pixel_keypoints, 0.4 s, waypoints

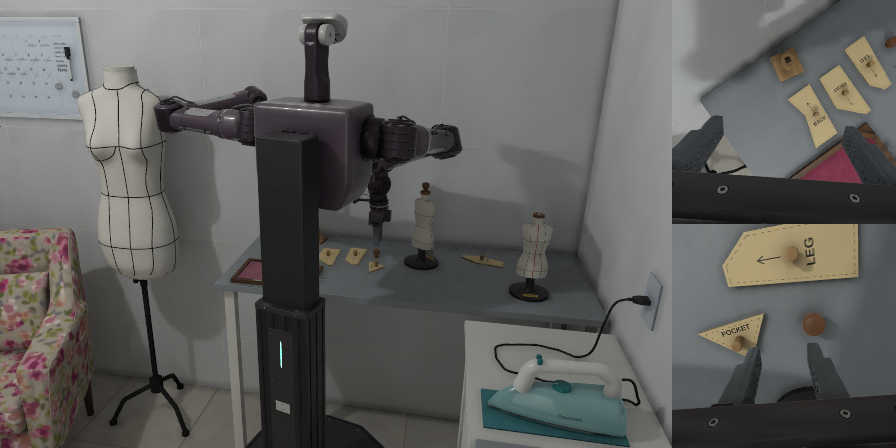R 150 57 2003, 0 94 33, 28 -32 91, 42. L -194 -201 2025, 29 79 55, 62 28 -73, 110. Base. Camera 816, 0 -94 -34

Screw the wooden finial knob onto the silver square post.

R540477520537528520541519520 L435374500 B500500500
